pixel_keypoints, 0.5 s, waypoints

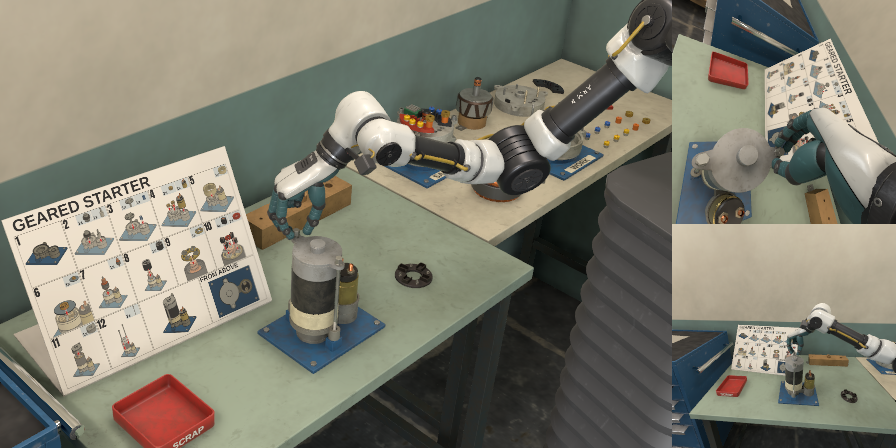R -65 8 1604, -5 83 56, -97 9 -21, 15, tips 15 31 124, 24 62 125, 7 62 125, -10 40 66, -22 40 59. Base. Camera 1107, 5 -83 -56

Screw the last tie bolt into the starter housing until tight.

R463415500464497506457514494t500500500i501500501m500500500r500500500l500500500 B500500500
